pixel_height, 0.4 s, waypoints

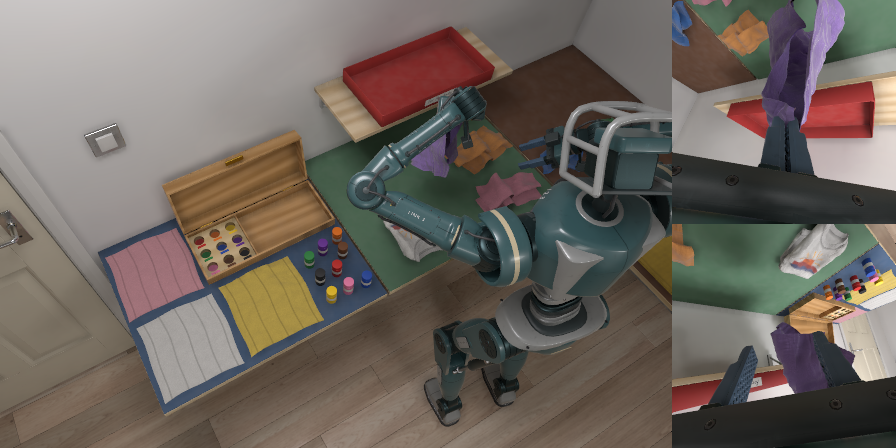R 565 1232 1028, -77 62 16, -20 -1 -98, 60. L 328 1053 1025, 7 78 63, -99 0 11, 2. Base. Camera 1570, 2 84 54, 100 -2 0

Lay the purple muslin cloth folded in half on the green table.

R519156332501507505500 L455110516497474500499
